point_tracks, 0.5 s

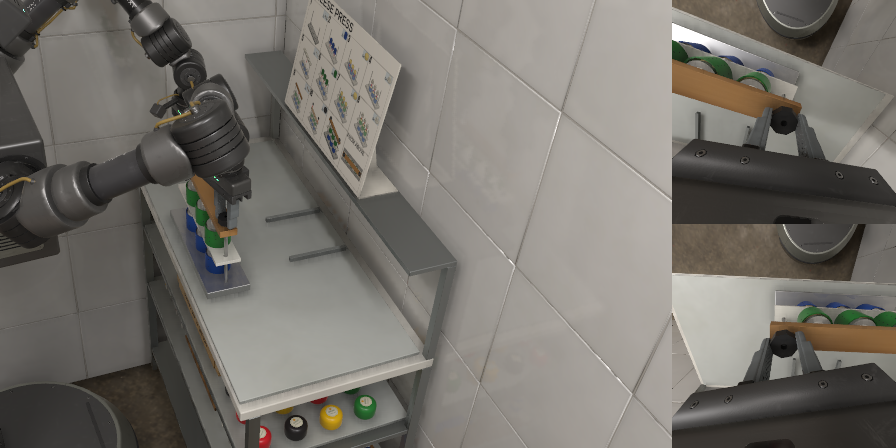R -229 -14 1655, -9 79 60, -64 -51 58, 33. L -338 -170 1846, -9 79 60, -51 -56 66, 33. Base. Camera 1219, 9 -79 -60
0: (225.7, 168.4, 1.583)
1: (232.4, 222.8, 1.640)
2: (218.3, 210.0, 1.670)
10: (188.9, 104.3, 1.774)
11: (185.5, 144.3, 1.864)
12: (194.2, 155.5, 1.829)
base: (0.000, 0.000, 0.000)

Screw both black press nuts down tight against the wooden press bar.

0: (225.7, 168.2, 1.584)
1: (233.7, 223.9, 1.638)
2: (217.0, 208.7, 1.674)
10: (188.7, 103.9, 1.775)
11: (184.1, 142.3, 1.870)
12: (195.4, 156.7, 1.825)
